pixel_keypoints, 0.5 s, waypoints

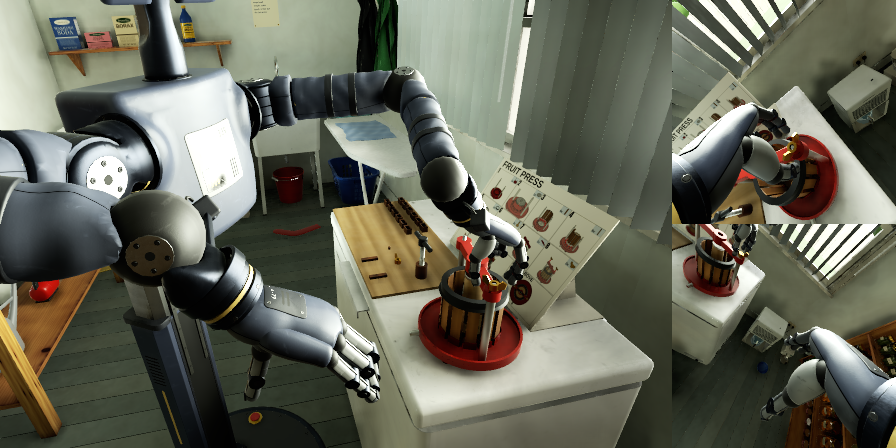R -28 165 426, 4 88 46, 99 -11 12, 96, tips 15 -12 123, 21 106 124, 4 106 125, -13 107 122, -28 104 102. L 288 98 740, 5 89 46, -99 10 -9, 48, tips 14 -14 125, 24 -77 125, 6 -78 125, -10 -41 66, -21 -40 59. Base. Camera 667, -5 -89 -46

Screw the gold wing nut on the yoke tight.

R463594500 L664491496638580499672576493t502495500i500504500m500504500r500500499l500500500 B500500500
